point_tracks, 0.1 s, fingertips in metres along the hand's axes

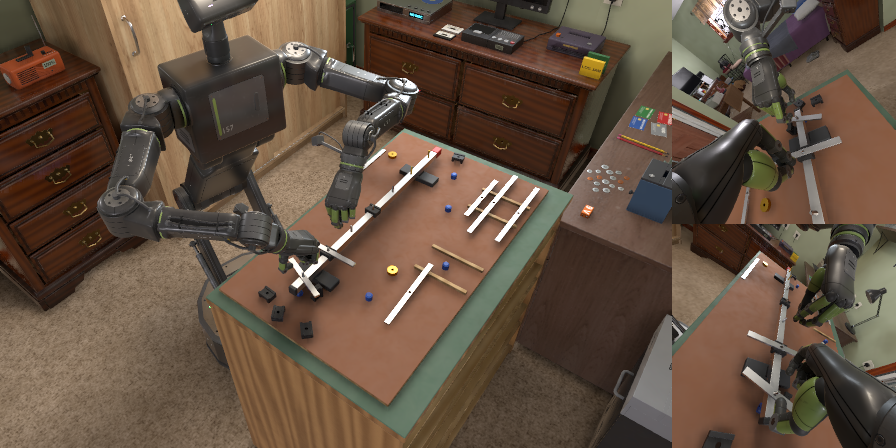R -88 97 1288, 2 71 70, 80 -44 41, 21, tips 16 22 106, 17 72 107, 7 44 74, -10 40 66, -22 39 59. L 4 -5 1335, 2 75 66, 38 -62 69, 0, tips 14 -39 124, 23 -47 125, 6 -50 125, -10 -41 61, -22 -40 55. Base. Camera 1926, -3 -72 -70
0: (294.8, 228.2, 1.204)
1: (291.5, 267.2, 1.279)
2: (305.6, 259.3, 1.296)
3 thumb: (0.016, 0.022, 0.106)
4 index: (0.017, 0.072, 0.107)
5 middle: (0.007, 0.044, 0.074)
6 ring: (-0.010, 0.040, 0.066)
7 little: (-0.022, 0.039, 0.059)
10: (335.7, 182.6, 1.256)
11: (338.1, 218.5, 1.342)
12: (335.0, 223.3, 1.328)
13 thumb: (0.014, -0.039, 0.124)
14 index: (0.023, -0.047, 0.125)
15 middle: (0.006, -0.050, 0.125)
16 ring: (-0.010, -0.041, 0.061)
17 little: (-0.022, -0.040, 0.055)
base: (0.000, 0.000, 0.000)

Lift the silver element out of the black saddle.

0: (296.4, 231.2, 1.205)
1: (293.1, 269.6, 1.281)
2: (307.1, 262.4, 1.297)
3 thumb: (0.016, 0.023, 0.106)
4 index: (0.017, 0.069, 0.106)
5 middle: (0.006, 0.044, 0.072)
6 ring: (-0.010, 0.040, 0.065)
7 little: (-0.021, 0.039, 0.058)
10: (335.7, 182.6, 1.256)
11: (338.0, 218.4, 1.342)
12: (335.0, 223.3, 1.328)
13 thumb: (0.015, -0.045, 0.123)
14 index: (0.023, -0.049, 0.125)
15 middle: (0.006, -0.049, 0.124)
16 ring: (-0.010, -0.041, 0.060)
17 little: (-0.021, -0.040, 0.056)
